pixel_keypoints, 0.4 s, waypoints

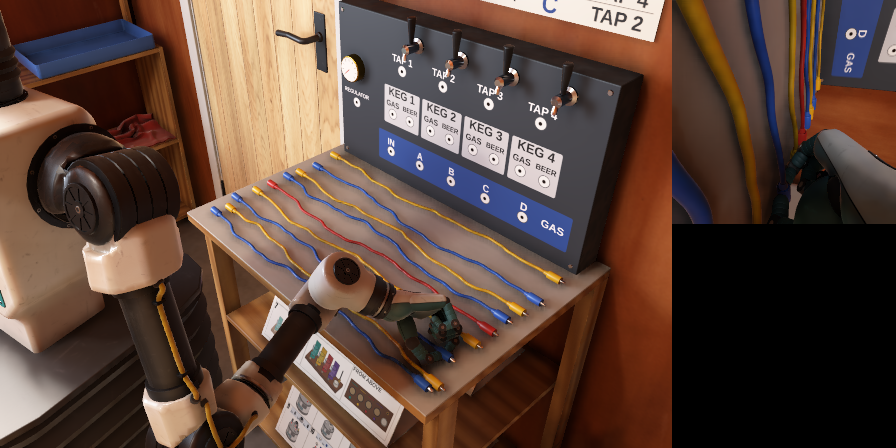R 180 212 982, 53 83 -14, 76 -40 51, 4, tips 18 31 106, 19 56 108, 6 44 69, -10 40 61, -21 40 55. Base. Camera 754, -4 -81 -58

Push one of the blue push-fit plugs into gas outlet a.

R572566482614662488621652487t500506497i502490496m500500495r500501497l500500497 B500500500
